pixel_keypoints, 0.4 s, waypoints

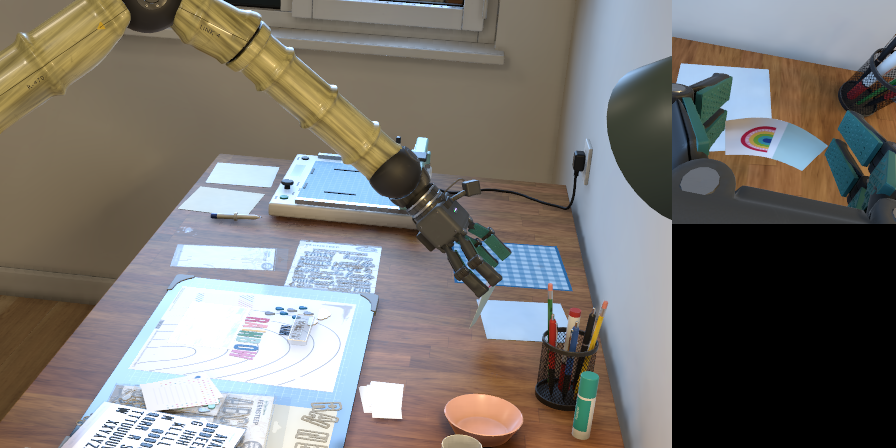R 257 78 1695, 70 71 5, -28 35 -89, 97. Camera 1544, 5 -93 -36

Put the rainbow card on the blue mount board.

R640498515690549521692590523
